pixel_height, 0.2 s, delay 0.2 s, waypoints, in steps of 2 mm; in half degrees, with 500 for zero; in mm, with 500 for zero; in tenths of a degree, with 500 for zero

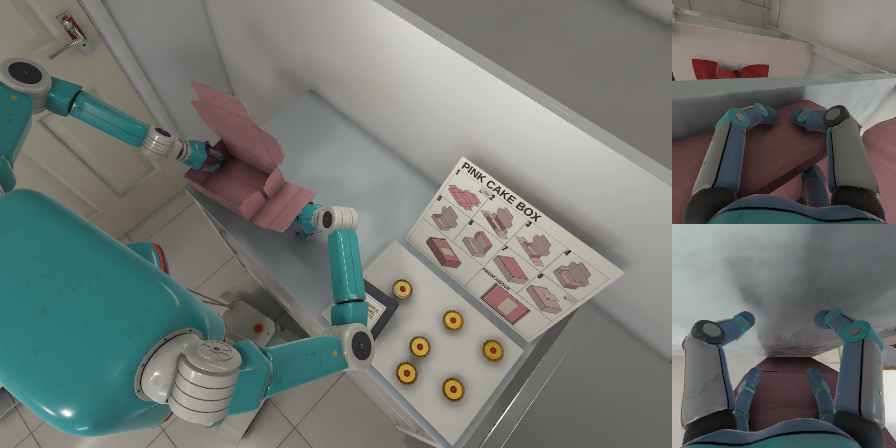R -104 989 473, -54 74 39, -84 -48 -26, 79, tips 0 -46 124, 47 0 123, 0 46 123, -47 0 124. L -365 1003 674, 47 83 31, -25 -21 95, 11, tips 0 19 121, 18 0 122, 0 -6 122, -6 0 121. Base. Camera 1886, 0 91 42, 100 0 0

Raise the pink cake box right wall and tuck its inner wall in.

R295215449499500500501t500500500i500500500m500501500r500500500 L218160442508500510489t500487492i471489479m498530473r527500476 B499500500
